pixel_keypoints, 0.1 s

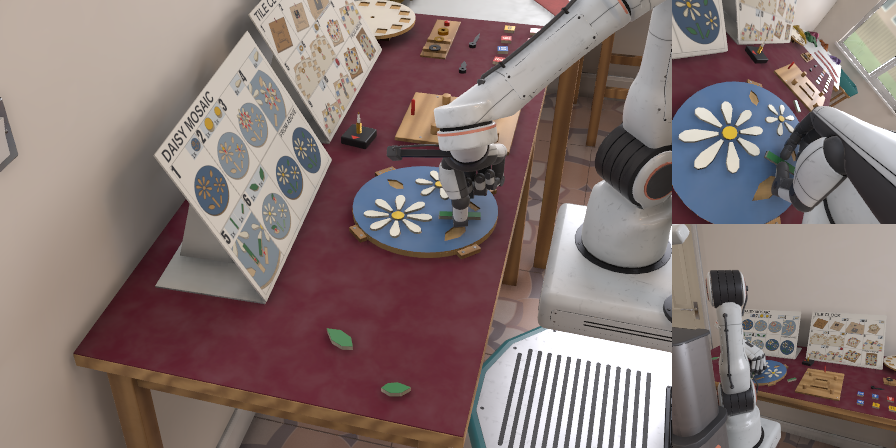R 221 -15 1576, 12 81 57, 14 -58 80, 0, tips 24 50 155, 26 77 157, 9 63 97, -14 58 87, -31 57 78. Base. Camera 969, -3 -79 -61

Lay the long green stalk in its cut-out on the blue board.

R619401501623493501623483501t501503499i500498498m500499501r500500500l501500500
